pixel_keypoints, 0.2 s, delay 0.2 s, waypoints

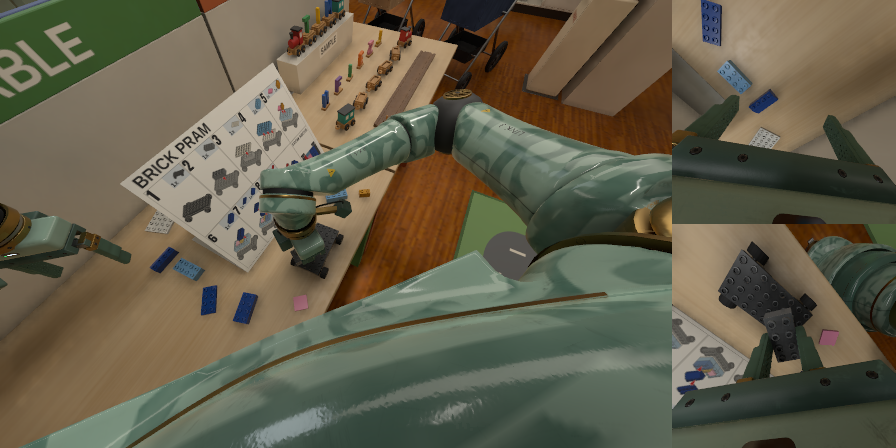R -67 58 498, 0 48 88, 51 75 -41, 31. L -464 75 420, 0 49 87, -97 20 -11, 110. Base. Camera 555, 0 -48 -88

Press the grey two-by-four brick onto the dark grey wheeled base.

R461499498465527494473548503 L173517497215568499291547500 B523495462
